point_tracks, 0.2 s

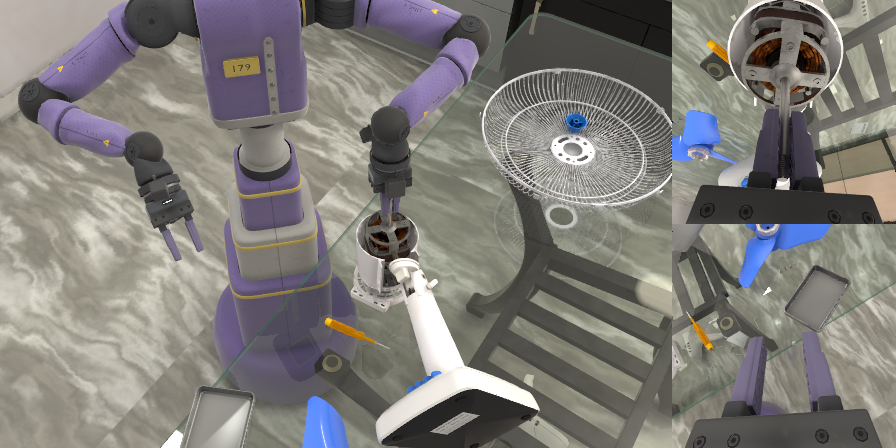R -246 42 1205, 40 92 1, -87 39 -30, 28. L 97 -33 1315, 5 72 69, 97 -20 14, 8. Camera 1259, -1 -62 -78
0: (156.8, 181.7, 1.204)
1: (199.5, 242.5, 1.212)
2: (172.6, 253.9, 1.198)
10: (389.2, 152.3, 1.233)
11: (396.3, 203.4, 1.317)
12: (381.6, 206.3, 1.313)

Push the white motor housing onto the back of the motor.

10: (389.7, 151.2, 1.229)
11: (394.4, 202.5, 1.314)
12: (383.5, 204.6, 1.311)
